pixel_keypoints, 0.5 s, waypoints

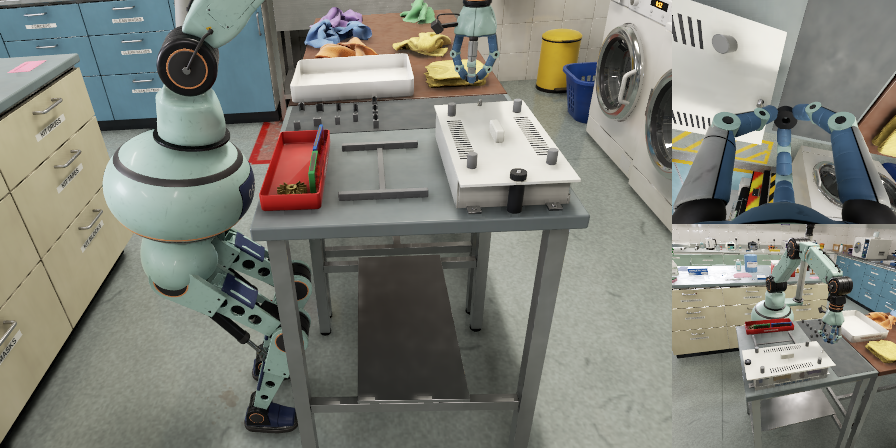R 308 -337 1213, 7 84 54, 29 -53 79, 20, tips 0 -17 146, 17 10 146, -16 9 146. Base. Camera 513, -7 -84 -54

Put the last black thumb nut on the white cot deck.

R644197484645283492635280479t500509496i488493494m511494494 B499500500
